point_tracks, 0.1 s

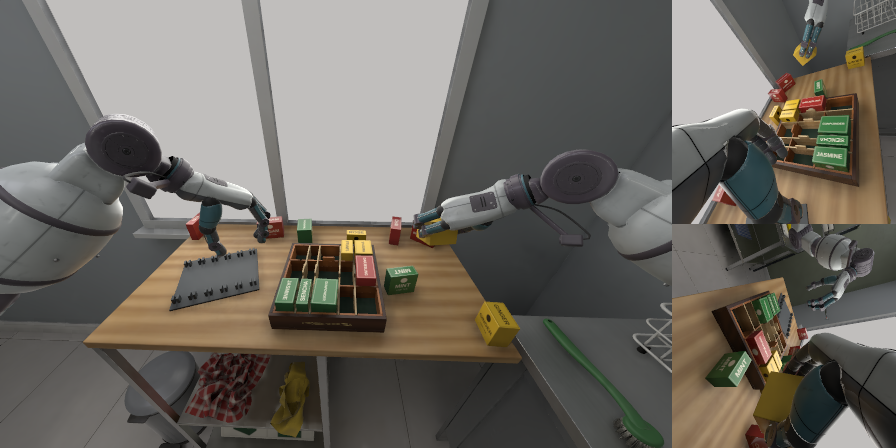R 259 15 557, -5 31 95, -100 2 -6, 66, tips 22 14 153, 30 99 155, 6 101 155. L -214 39 505, -1 85 53, -79 32 -52, 66, tips 22 -15 153, 30 -101 155, 5 -101 154. Base. Head 2 32. Camera 1424, 0 -85 -53
0: (468.7, 211.5, 0.443)
1: (455.8, 228.6, 0.559)
2: (422.2, 229.4, 0.554)
3: (0.022, 0.014, 0.153)
4: (0.030, 0.099, 0.155)
5: (0.006, 0.101, 0.155)
10: (226.5, 191.2, 0.441)
11: (219.8, 247.5, 0.483)
12: (258.5, 233.7, 0.527)
13: (0.022, -0.015, 0.153)
14: (0.030, -0.101, 0.155)
15: (0.005, -0.101, 0.154)
base: (0.000, 0.000, 0.000)
head: (0.034, 0.560)

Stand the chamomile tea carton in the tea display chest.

0: (478.9, 225.7, 0.474)
1: (457.6, 235.3, 0.594)
2: (432.8, 237.5, 0.585)
3: (0.023, 0.039, 0.150)
4: (0.029, 0.083, 0.152)
5: (0.006, 0.093, 0.153)
10: (226.7, 191.2, 0.441)
11: (219.8, 247.5, 0.483)
12: (258.6, 233.6, 0.528)
